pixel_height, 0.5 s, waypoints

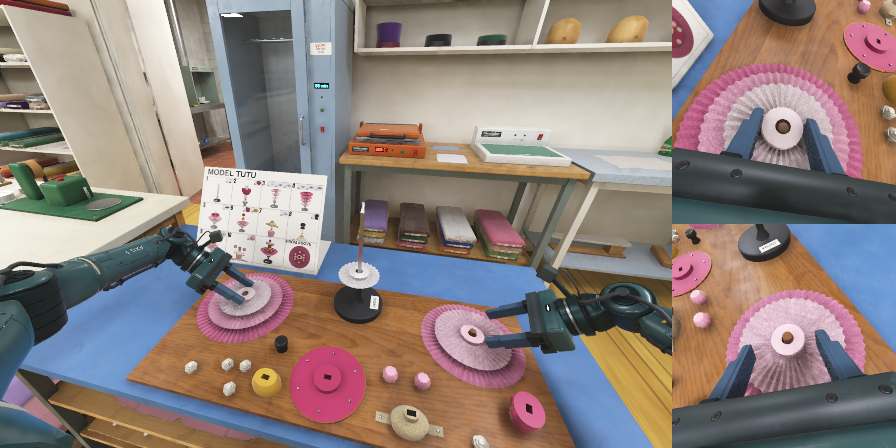R 324 453 377, -68 64 35, 46 0 89, 70. L -233 473 505, 76 64 -9, -12 0 -99, 47. Base. Camera 527, 0 48 87, 100 0 0

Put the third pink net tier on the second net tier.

R492326075 L242283077499500501490 B501500500
